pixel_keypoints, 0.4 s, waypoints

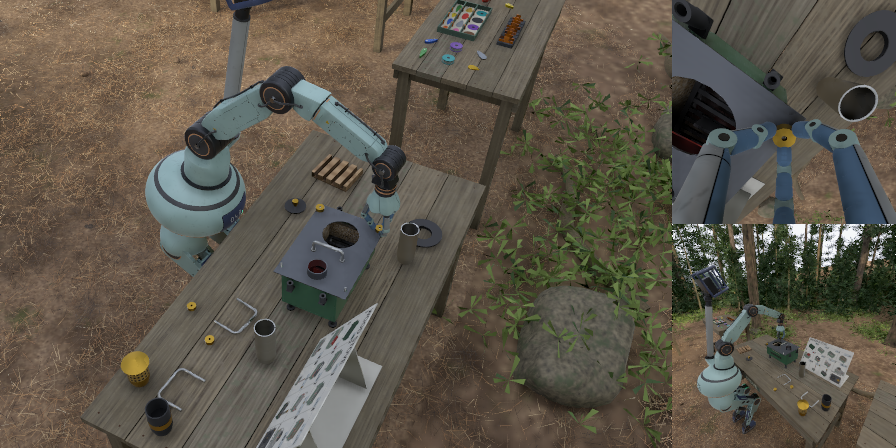R 130 10 1933, -5 69 72, 96 24 -17, 22, tips 0 -19 146, 17 10 146, -16 10 146. Base. Camera 1575, 5 -70 -71

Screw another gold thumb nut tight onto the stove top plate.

R546459500541498502544508497t500507497i490495495m509493495 B499500500
